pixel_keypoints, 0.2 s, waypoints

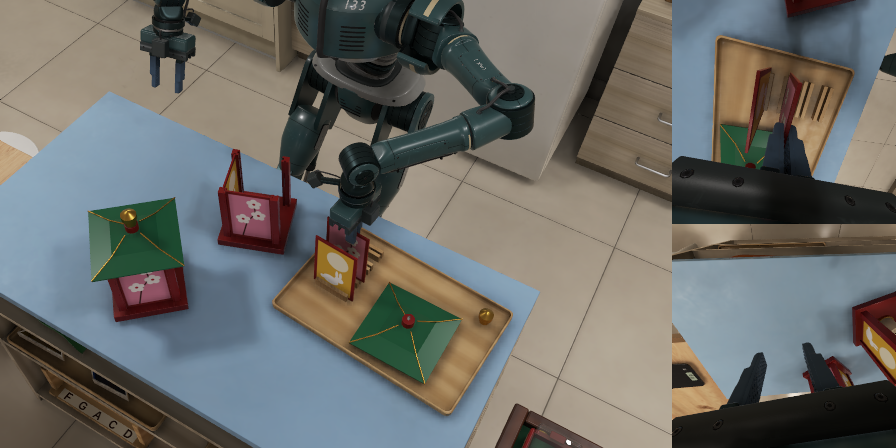R -380 -315 1685, -14 83 54, 95 27 -17, 46. L 34 23 1497, -3 62 78, 57 -63 53, 3. Base. Camera 1355, 3 -61 -79

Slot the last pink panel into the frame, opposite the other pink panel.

R333213500318285500345295500 L506400472506459473501467475 B500500500
